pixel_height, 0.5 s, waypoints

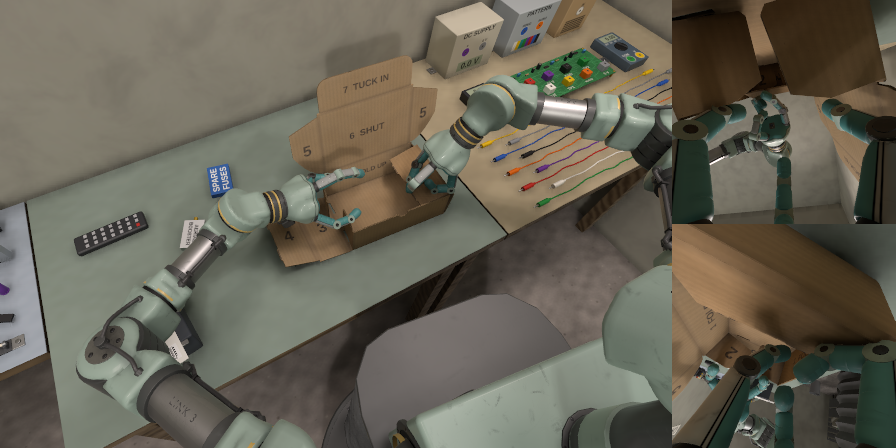R 168 684 510, -50 85 -16, 33 2 -94, 9, tips 0 0 146, 17 9 108, -16 10 108. L 30 653 485, 86 26 45, -51 31 80, 87, tips 0 52 146, 41 -30 147, -45 -26 146. Base. Camera 763, 1 85 52, 100 -1 0

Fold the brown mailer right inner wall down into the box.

R408190071500500501501t500501499i501499501m500500500 L347189104499500499507t500500500i518507498m500500500 B500500500
